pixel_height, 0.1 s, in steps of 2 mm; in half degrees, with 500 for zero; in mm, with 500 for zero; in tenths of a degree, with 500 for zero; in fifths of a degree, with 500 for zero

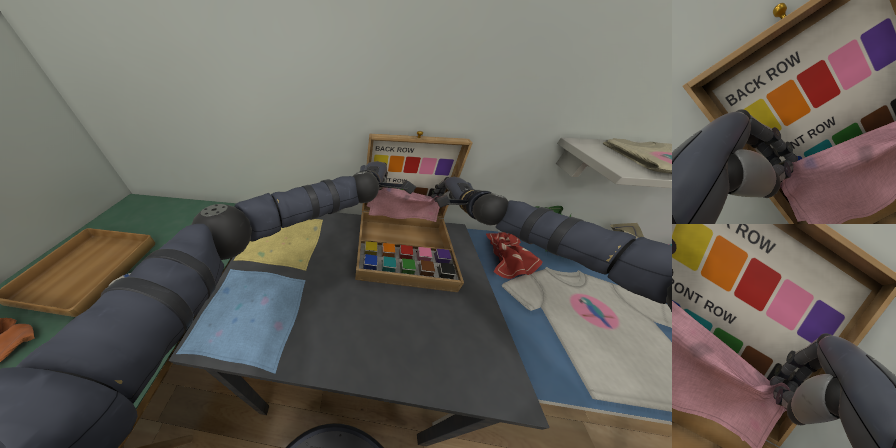R 331 432 604, -11 84 53, 8 -52 85, 0, tips 15 46 121, 24 56 125, 4 56 124, -10 43 56, -22 42 51. L 145 397 626, 25 84 47, -17 52 -84, 0, tips 15 -49 121, 24 -56 125, 4 -55 123, -10 -43 56, -22 -42 51. Base. Head 5 42. Camera 1370, 0 67 74, 100 0 0

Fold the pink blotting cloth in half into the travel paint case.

R436201462499500500500t504525486i496483493m501487493r500500500l500500500 L380189480499499500500t504476486i497517492m501513493r500500500l500500500 B500500500 E500500
